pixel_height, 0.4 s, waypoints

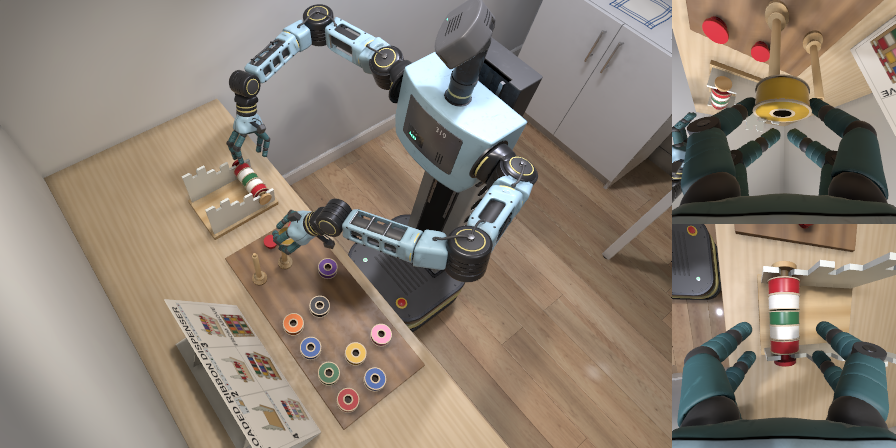R -219 1182 958, 0 91 -41, -78 -25 -57, 66, tips 19 -41 131, 19 41 131, -19 41 131, -19 -42 131. L -96 1116 640, -59 77 24, -37 0 -93, 50, tips 19 32 131, 19 -35 131, -19 -12 127, -19 12 127. Base. Camera 1333, 3 86 52, 100 -4 0

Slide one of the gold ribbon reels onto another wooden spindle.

R249153151500500500501t500500500m500500500r500500500 L276224226500500500486t500491499i500515498m500491503r500509503 B500500500
